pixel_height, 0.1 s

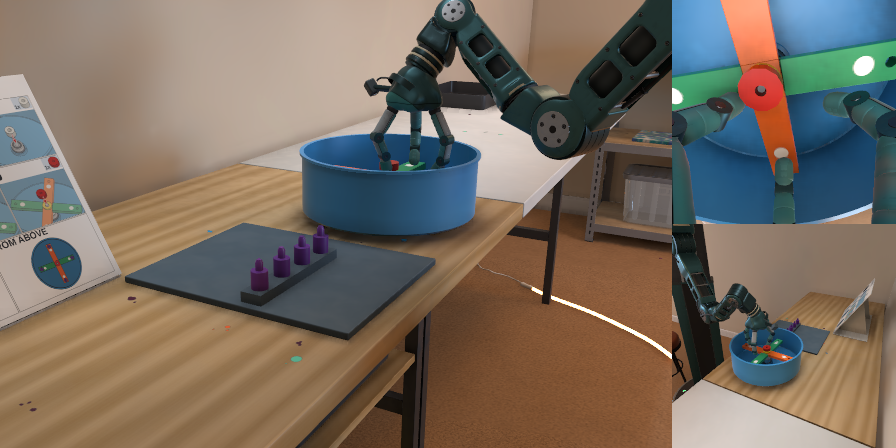R 132 271 1166, 0 100 0, 94 0 34, 75, tips 0 -46 153, 40 23 153, -40 23 152. Base. Camera 370, 0 31 95, 100 -1 0

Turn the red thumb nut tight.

R410160098500500500501t500500500i500501500m500500500 B500500500
